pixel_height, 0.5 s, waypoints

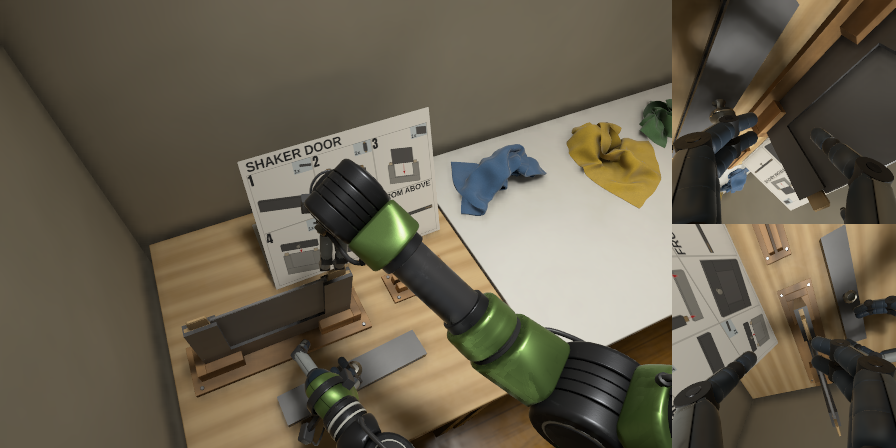R -8 599 390, -7 99 7, 13 8 -99, 60, tips 0 -39 146, 12 38 146, -12 38 147. L -17 746 240, -15 68 72, -78 -53 34, 57, tips 0 38 146, 12 -37 146, -12 -37 147. Camera 858, 1 82 58, 100 -1 0

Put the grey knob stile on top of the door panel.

R412212277529527560499t500500500i500500500m500500500 L346358104444516496501t500500500i500500500m500500500
